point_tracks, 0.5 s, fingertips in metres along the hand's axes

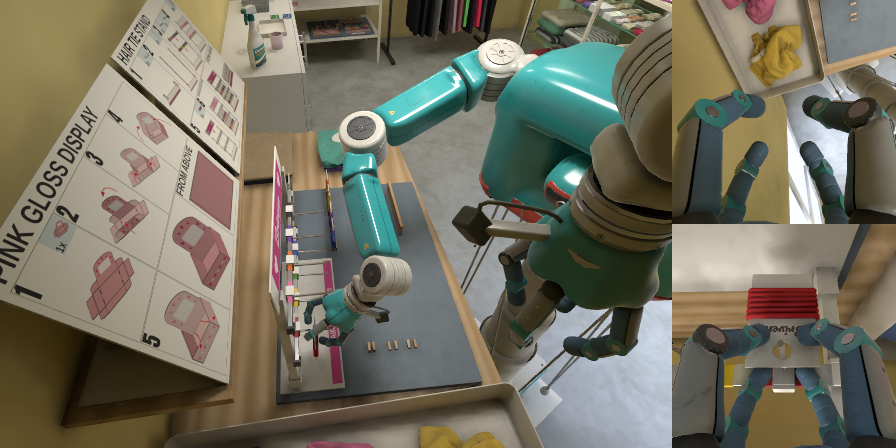R -39 215 779, -59 59 56, -53 25 -81, 33, tips 0 -23 123, 23 0 123, 0 23 123, -23 0 123. L 187 84 341, 3 69 72, -57 -59 58, 42, tips 0 28 123, 28 0 123, 0 -28 123, -28 0 123. Base. Camera 861, -3 -69 -72
0: (351.6, 300.8, 0.712)
1: (322.9, 322.6, 0.801)
2: (308.1, 334.8, 0.758)
3 thumb: (0.000, -0.023, 0.123)
4 index: (0.023, 0.000, 0.123)
5 middle: (0.000, 0.023, 0.123)
6 ring: (-0.023, 0.000, 0.123)
10: (611.1, 224.6, 0.254)
11: (515.6, 292.9, 0.359)
12: (577.3, 343.7, 0.323)
13 thumb: (0.000, 0.028, 0.123)
14 index: (0.028, 0.000, 0.123)
15 middle: (0.000, -0.028, 0.123)
16 ring: (-0.028, 0.000, 0.123)
base: (0.000, 0.000, 0.000)

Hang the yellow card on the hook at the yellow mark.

0: (367.2, 262.9, 0.731)
1: (341.3, 288.5, 0.824)
2: (326.4, 300.0, 0.780)
3 thumb: (0.000, -0.025, 0.123)
4 index: (0.025, 0.000, 0.123)
5 middle: (0.000, 0.025, 0.123)
6 ring: (-0.025, 0.000, 0.123)
10: (611.5, 224.2, 0.254)
11: (515.9, 292.7, 0.359)
12: (577.5, 343.4, 0.323)
14 index: (0.029, 0.000, 0.123)
15 middle: (0.000, -0.029, 0.123)
16 ring: (-0.029, 0.000, 0.123)
